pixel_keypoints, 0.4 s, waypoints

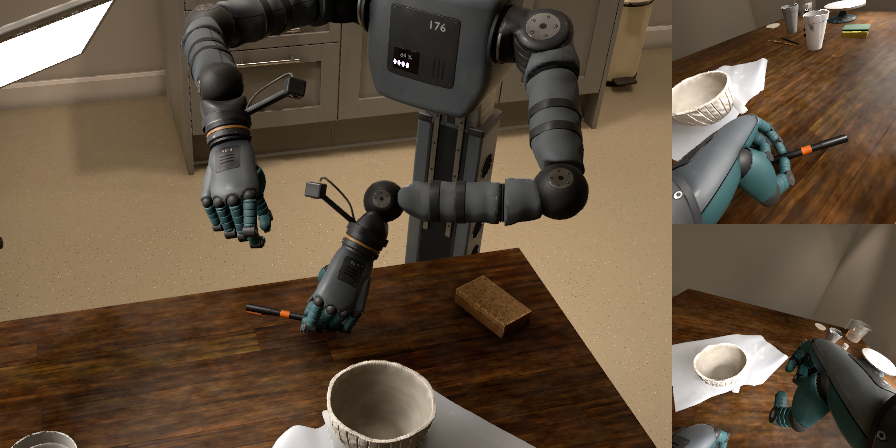R -95 23 1284, 29 88 37, -9 41 -91, 18, tips 17 24 106, 17 70 108, 6 43 75, -10 40 66, -21 39 60. L -46 150 1476, -46 66 60, 15 -61 78, 0, tips 18 -37 106, 19 -57 108, 6 -44 66, -10 -40 59, -23 -39 93. Camera 1012, 4 -81 -59

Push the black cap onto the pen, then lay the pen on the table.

R399402500430516498426532502t500500500i500500500m500499500r500500499l501499499 L506575500470641500468654500t502488492i503513491m500500500r500500501l503499501
